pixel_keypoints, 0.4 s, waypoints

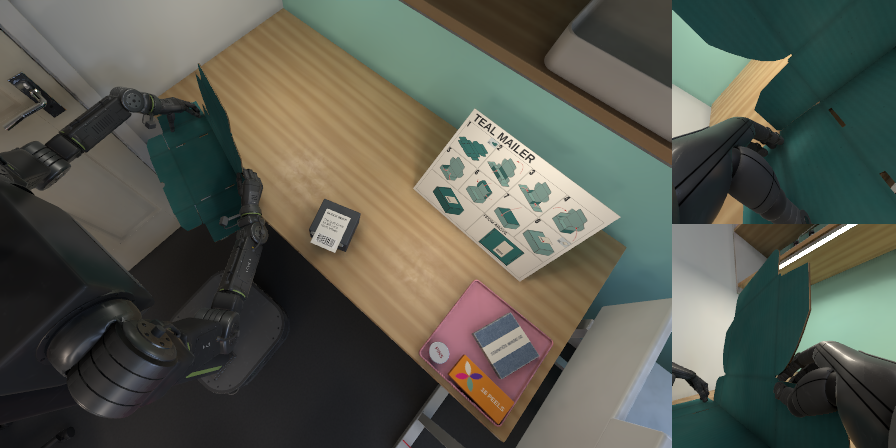R -304 -147 990, -56 -58 59, 50 -81 -32, 0, tips 18 48 99, 18 63 105, 3 52 103, -10 53 101, -23 55 92. L -528 -357 1110, 1 32 95, -78 59 -19, 81, tips 11 13 102, 18 -89 104, 5 -93 104, -11 -90 102, -24 -88 86. Base. Camera 1736, 1 -34 -94

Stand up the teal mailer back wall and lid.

R417463510402438513404429513t498503498i499488498m500500500r500500500l500500500 L334314508339359507361339507t503493502i500500500m495510502 B500500500
